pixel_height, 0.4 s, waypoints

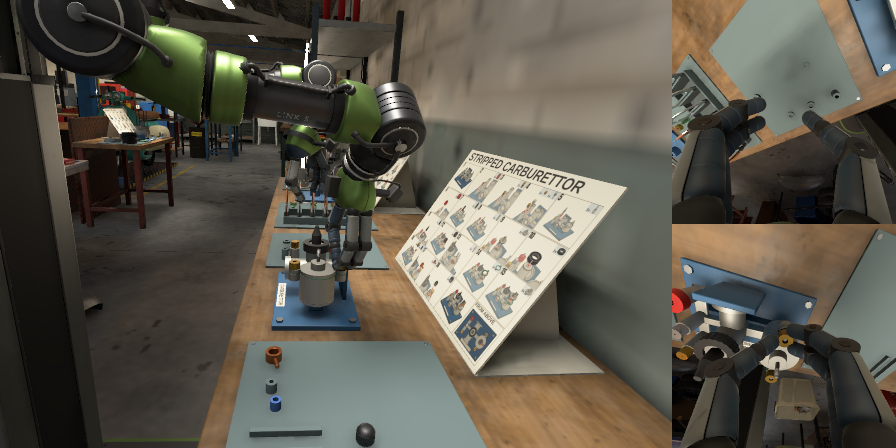R 21 233 590, -11 99 -2, 44 3 -90, 8, tips 0 -14 144, 12 11 146, -12 10 146. L -51 186 878, 14 97 19, -56 23 -79, 40, tips 0 29 146, 12 -28 146, -12 -28 146. Base. Camera 331, 2 28 96, 100 -6 0

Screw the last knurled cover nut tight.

R342258099491594498492t500509496i500492497m500492497 L308190145500500500501t500500500i500500500m500500500 B500500500
